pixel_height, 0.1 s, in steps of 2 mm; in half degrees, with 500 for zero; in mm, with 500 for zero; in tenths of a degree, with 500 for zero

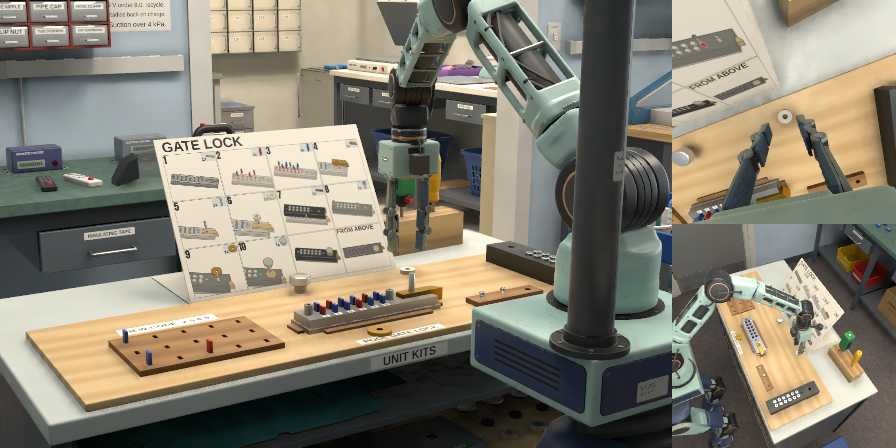R 130 438 1732, 0 100 -1, 91 1 42, 46. Base. Camera 1395, 0 23 97, 100 0 0

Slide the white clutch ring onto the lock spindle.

R406247470501498500500 B500500500
